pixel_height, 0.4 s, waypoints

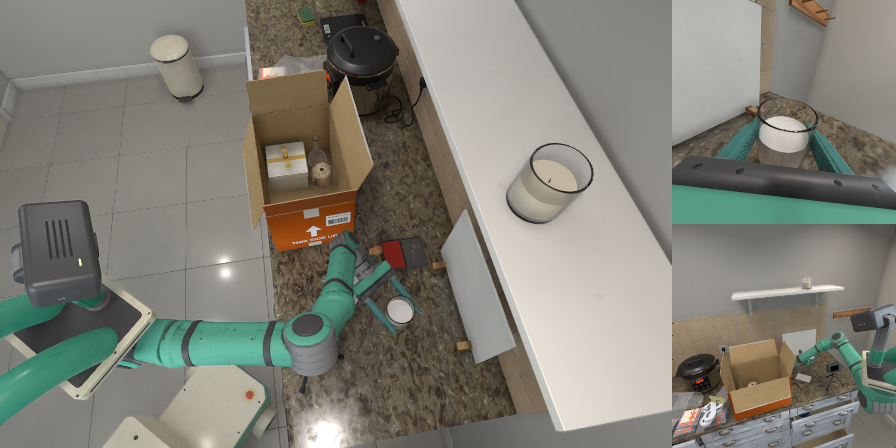R 192 1139 274, 62 31 -72, -76 0 -65, 81. Camera 1240, 0 89 46, 100 0 0

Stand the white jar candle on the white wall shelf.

R408301253500478501490
